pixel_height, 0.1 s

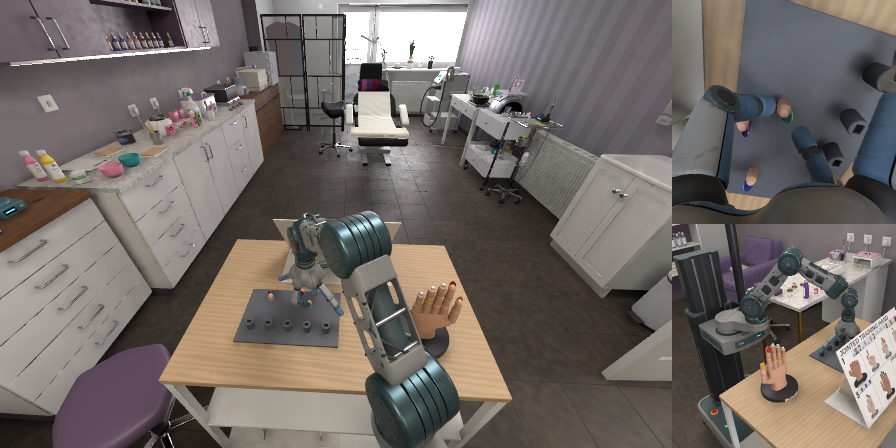R -90 699 539, 0 100 0, -56 0 -83, 31, tips 0 -25 157, 124 0 138, 0 25 157, -124 0 138. Base. Camera 752, 0 59 81, 100 0 0

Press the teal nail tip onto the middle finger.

R308299036500500500501t500500500i500500500m500500500r500500500 B500500500
